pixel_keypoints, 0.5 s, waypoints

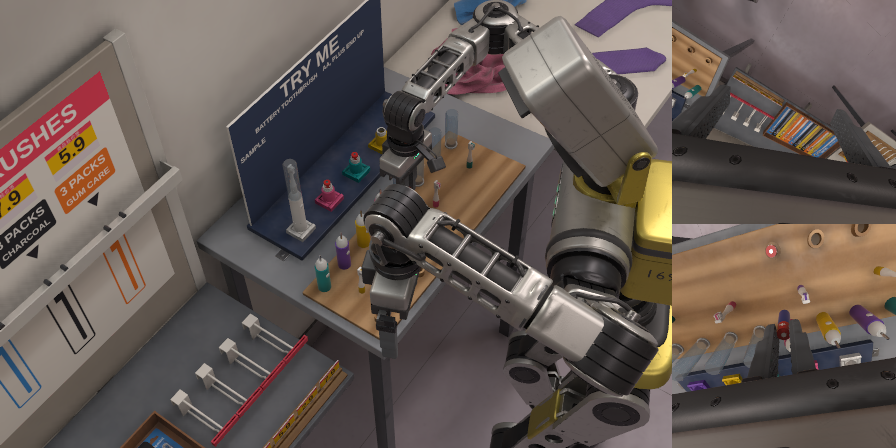R 141 -72 1788, 8 63 77, -60 65 -47, 13. L 88 122 1233, 8 63 77, -27 76 -59, 110. Base. Camera 1514, -8 -63 -77

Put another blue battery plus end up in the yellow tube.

R547278562553336558546347560 B500500500
